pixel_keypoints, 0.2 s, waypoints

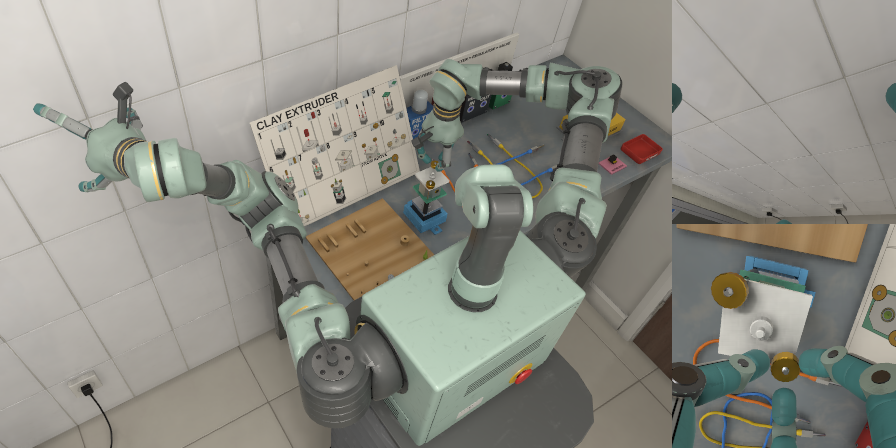R 243 -154 1478, -1 62 78, -22 -76 60, 25, tips 0 -20 147, 18 10 147, -18 10 147. L -403 -140 992, -70 -28 66, 68 -56 48, 142, tips 0 82 147, 71 -41 147, -71 -41 147. Base. Camera 1236, 1 -62 -78

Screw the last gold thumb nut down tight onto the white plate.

R606350502604412505594399499t500504500i496498500m504498500 L287393500294335500207409500 B500500500
